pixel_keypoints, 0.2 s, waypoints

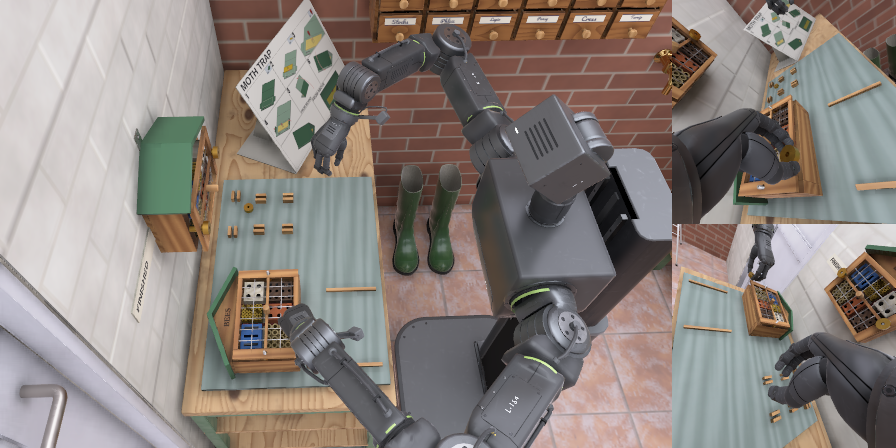R -9 -132 1209, 0 56 83, -68 60 -42, 20, tips 13 23 105, 20 56 105, 5 56 106, -8 34 56, -18 33 50. L -62 218 1068, -1 54 84, 43 76 -49, 19, tips 13 -23 104, 20 -54 105, 6 -55 105, -9 -35 47, -18 -35 43. Base. Camera 1953, 1 -56 -83

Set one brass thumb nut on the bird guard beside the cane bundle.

R495357500502404501488421499t500500500i500500500m500500500l500500500 L446633493451676497450659491t501486496i499507498m500506498r500500500l500500500 B500500500
